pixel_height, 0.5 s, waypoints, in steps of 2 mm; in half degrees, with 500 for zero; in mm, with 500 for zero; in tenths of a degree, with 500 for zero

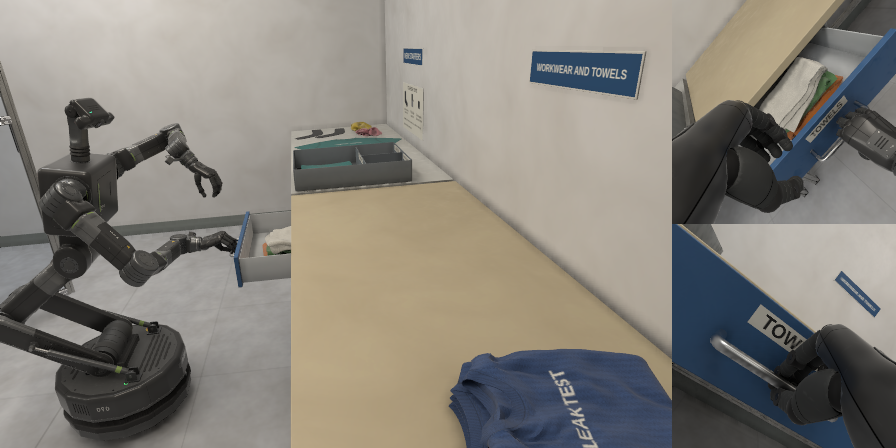R -465 763 1677, 74 67 8, 67 -74 8, 0, tips 15 40 123, 23 49 125, 5 47 122, -12 48 121, -28 55 109. L -558 544 1757, 5 100 -1, -97 5 22, 30, tips 15 -25 124, 21 -69 125, 4 -69 125, -12 -69 121, -28 -71 109. Base. Camera 1458, -2 37 93, 100 6 0

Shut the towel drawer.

R241247348500500500500t504527487i496485493m499498499r500498499l502497499 L208193457t500500500i500500501m500499500r500500500l500500500 B500500500
